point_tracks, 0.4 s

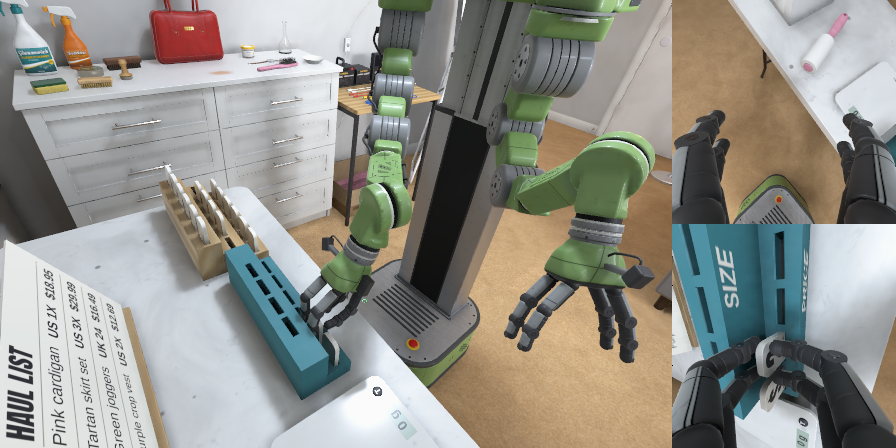R -24 182 674, -41 84 35, 71 6 70, 10, tips 18 -32 147, 18 -7 134, -18 -6 134, -18 -31 147. L 335 170 513, -13 98 15, -99 -13 -5, 126, tips 18 74 147, 18 -74 147, -18 -74 147, -18 74 147. Base. Camera 611, 6 -80 -60
0: (349.5, 268.7, 0.632)
1: (316.6, 320.2, 0.663)
2: (328.2, 318.3, 0.684)
3: (0.018, -0.032, 0.147)
4: (0.018, -0.007, 0.134)
5: (-0.018, -0.006, 0.134)
6: (-0.018, -0.031, 0.147)
10: (586.7, 260.4, 0.495)
11: (518.2, 335.0, 0.509)
12: (615.1, 346.0, 0.517)
13: (0.018, 0.074, 0.147)
14: (0.018, -0.074, 0.147)
15: (-0.018, -0.074, 0.147)
16: (-0.018, 0.074, 0.147)
base: (0.000, 0.000, 0.000)

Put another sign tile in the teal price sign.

0: (349.9, 266.5, 0.630)
1: (317.0, 318.3, 0.661)
2: (328.4, 316.4, 0.681)
3: (0.018, -0.032, 0.146)
10: (586.5, 260.3, 0.495)
11: (518.1, 334.9, 0.510)
12: (615.0, 345.9, 0.517)
